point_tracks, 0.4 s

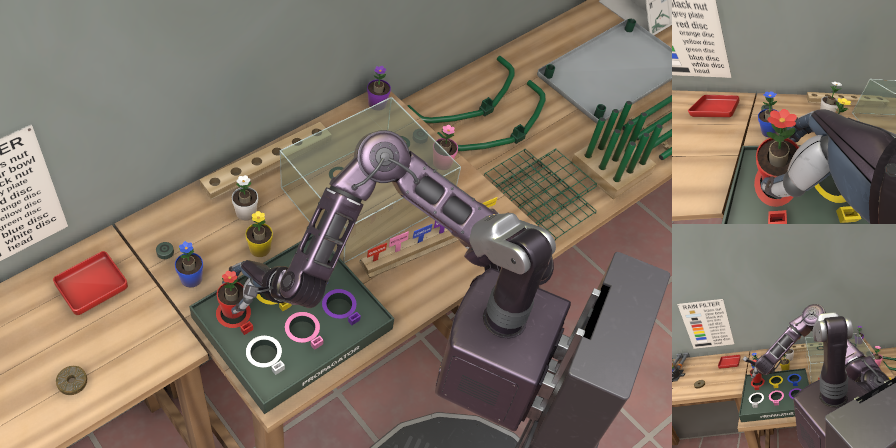R -195 135 1660, -59 59 55, -25 -78 57, 50, tips 13 8 104, 20 71 106, 5 69 105, -9 35 48, -18 35 44. Base. Camera 1511, 3 -60 -80
0: (266.6, 257.9, 1.594)
1: (235.4, 309.3, 1.640)
2: (228.7, 278.9, 1.680)
3: (0.013, 0.008, 0.104)
4: (0.020, 0.071, 0.106)
5: (0.005, 0.069, 0.105)
6: (-0.009, 0.035, 0.048)
7: (-0.018, 0.035, 0.044)
base: (0.000, 0.000, 0.000)

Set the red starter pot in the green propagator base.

0: (266.5, 263.6, 1.607)
1: (235.0, 310.9, 1.658)
2: (229.7, 286.9, 1.689)
3: (0.013, 0.015, 0.105)
4: (0.020, 0.068, 0.106)
5: (0.005, 0.065, 0.105)
7: (-0.018, 0.035, 0.043)
